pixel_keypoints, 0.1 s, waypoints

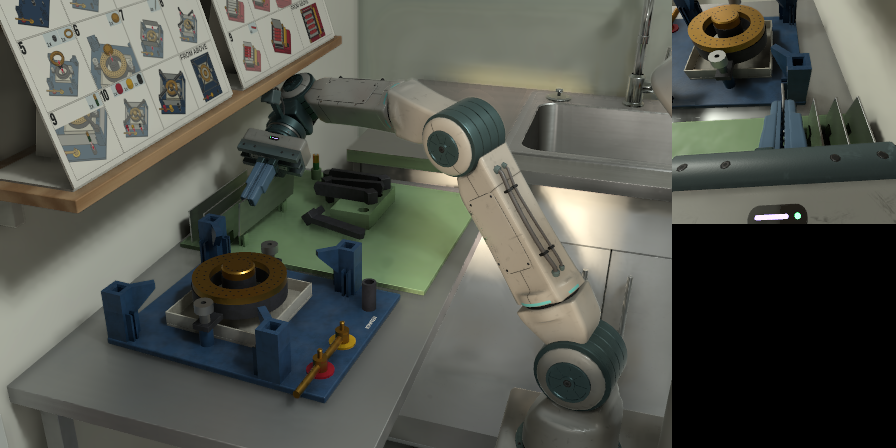R -139 -45 1313, -37 80 -48, -92 -23 33, 2. Base. Camera 623, -1 -90 -43

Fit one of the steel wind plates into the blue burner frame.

R458374480429457482420453480 B500500500
